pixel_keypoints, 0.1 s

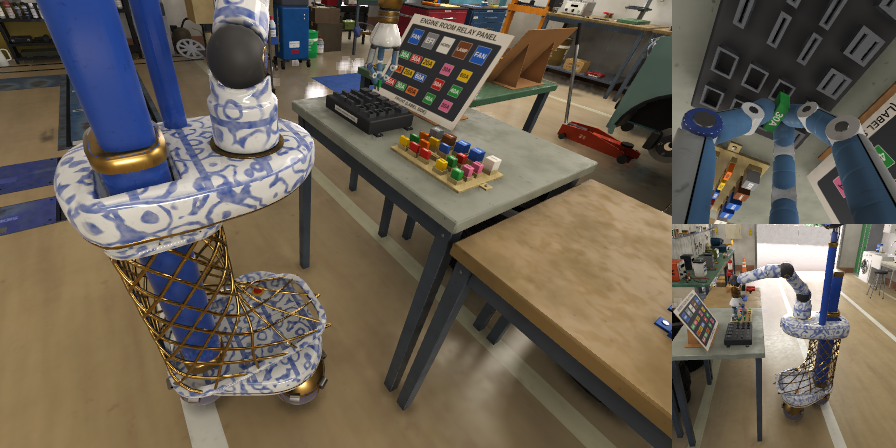R 134 -446 992, -6 77 63, 85 -29 44, 2, tips 0 -16 146, 5 3 146, -5 3 146. Base. Camera 1254, 7 -77 -63

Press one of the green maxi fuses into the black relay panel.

R540211535527277527540275539t500527483i469482471m531482471 B500500500
